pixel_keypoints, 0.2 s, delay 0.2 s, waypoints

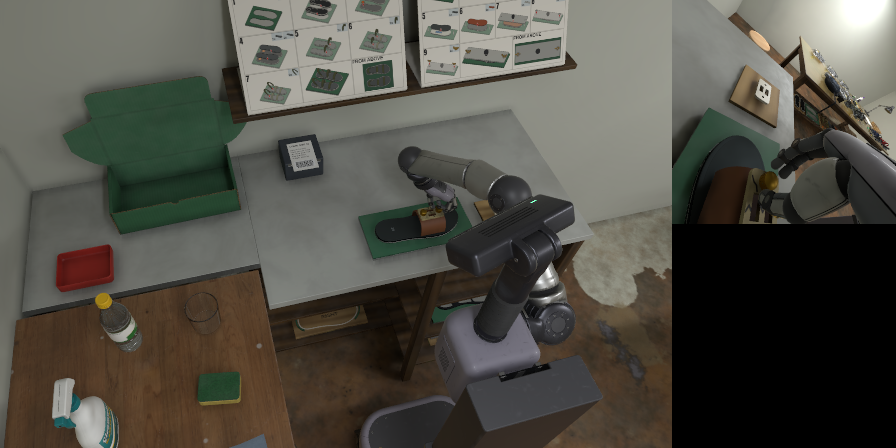R 286 -48 1511, -1 60 80, 97 19 -13, 22, tips 13 22 104, 20 57 106, 5 57 105, -8 34 55. Base. Camera 1274, 2 -60 -80

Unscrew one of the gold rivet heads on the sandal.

R609431501595472501607475501t500501500i500496499m500498500r500500501 B500500500
